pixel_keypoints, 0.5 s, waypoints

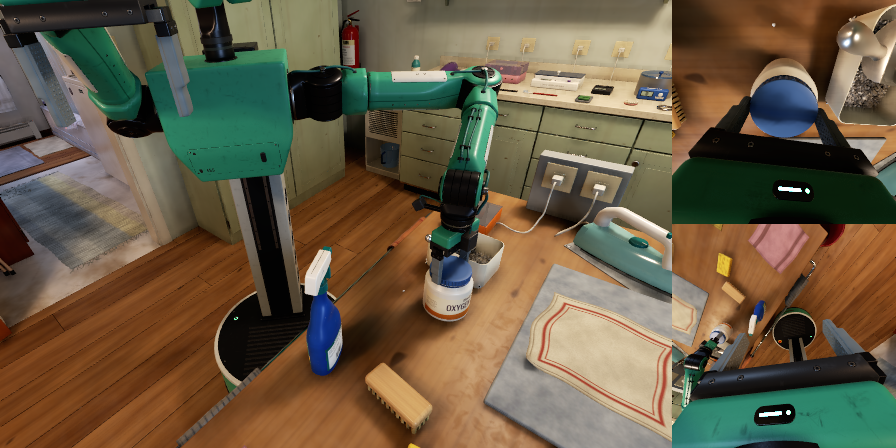R -216 -118 368, 6 83 56, -99 10 -4, 110. L 266 102 843, 7 84 54, 77 -39 50, 93. Camera 699, -6 -83 -56

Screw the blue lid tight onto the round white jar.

R235124496354319497224335497 L619497497630543502594580494
